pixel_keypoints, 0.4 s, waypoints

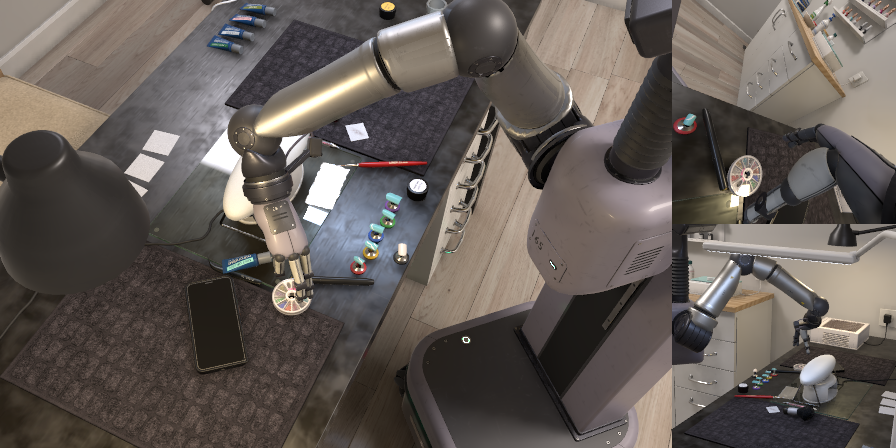R -63 59 940, -6 61 79, 40 74 -54, 81, tips 13 -11 103, 20 89 104, 5 90 105, -8 34 55. Camera 886, 1 -59 -81

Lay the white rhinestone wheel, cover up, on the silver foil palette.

R455490504441529503470609505t500500500i500500500m500500500r500500501
